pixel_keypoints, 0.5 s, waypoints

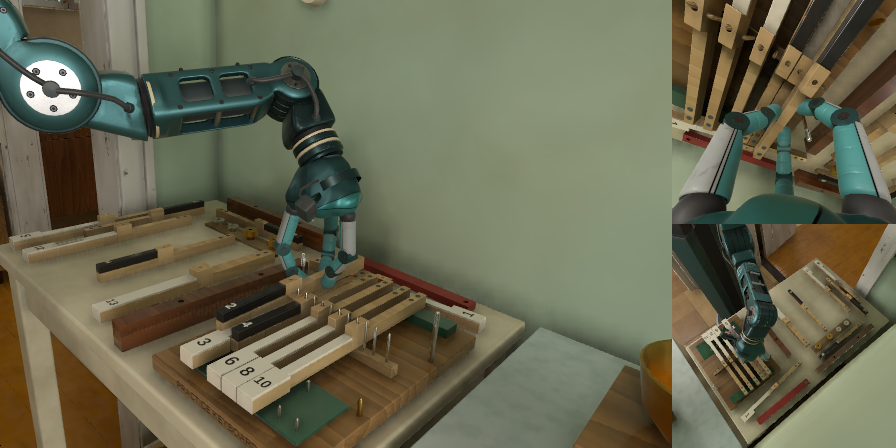R -20 66 682, -6 94 34, -74 -27 61, 24, tips 0 -12 154, 22 12 153, -21 12 153. Base. Camera 358, 6 -94 -33

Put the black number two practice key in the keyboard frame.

R488444500500582494469562506t500493498i507504499m493504499 B500500500
